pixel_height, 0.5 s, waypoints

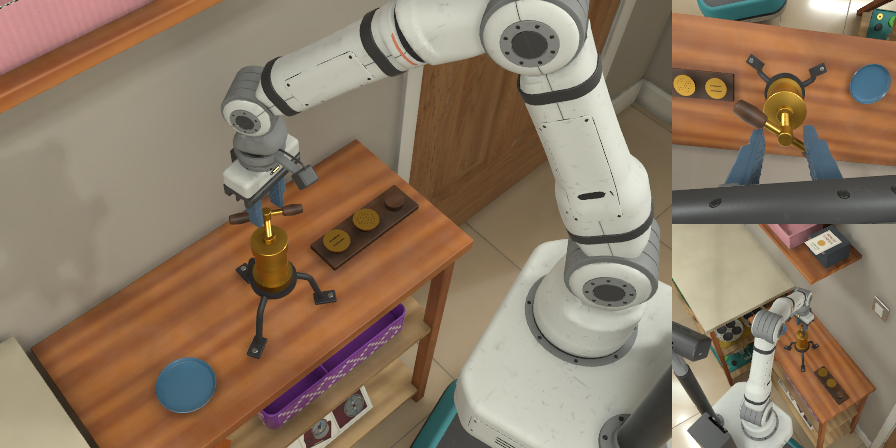R -98 932 706, 0 100 0, -61 0 -79, 36. Base. Camera 1221, 0 81 59, 100 -1 0

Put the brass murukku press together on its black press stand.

R266213274500480500499 B500500500
